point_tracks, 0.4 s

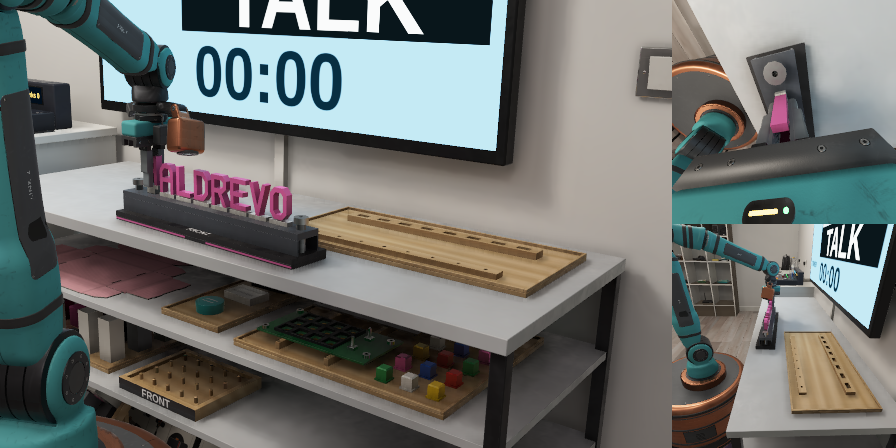R -366 -88 1597, -3 97 25, 63 -18 75, 13. Base. Camera 416, 3 -97 -25
0: (150.2, 118.9, 1.567)
1: (145.5, 180.0, 1.585)
2: (158.8, 177.7, 1.610)
base: (0.000, 0.000, 0.000)

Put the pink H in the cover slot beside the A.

0: (150.5, 125.0, 1.569)
1: (148.5, 185.5, 1.592)
2: (156.5, 184.1, 1.607)
